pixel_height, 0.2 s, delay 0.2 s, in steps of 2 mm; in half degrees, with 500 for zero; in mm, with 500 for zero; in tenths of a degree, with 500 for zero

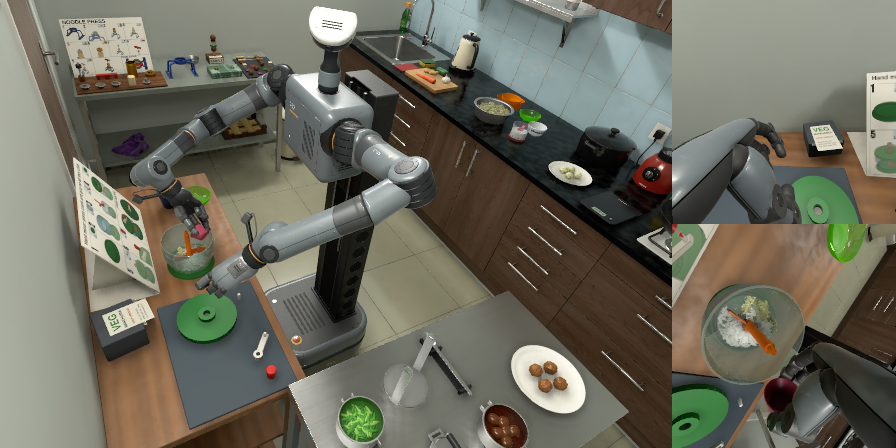R -313 919 949, 58 48 -66, 25 66 71, 32, tips 16 20 124, 26 71 125, 6 67 125, -14 42 56. L -210 865 712, -38 88 30, 62 0 78, 21, tips 17 -20 107, 26 -72 109, 6 -44 75, -13 -40 66. Base. Camera 1892, 8 66 75, 99 -12 0

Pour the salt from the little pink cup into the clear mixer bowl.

R203229484518473539485t501517497i499491498m500493498r500500500 L215281513t500499501i500500500m500500500r500500500 B500500500
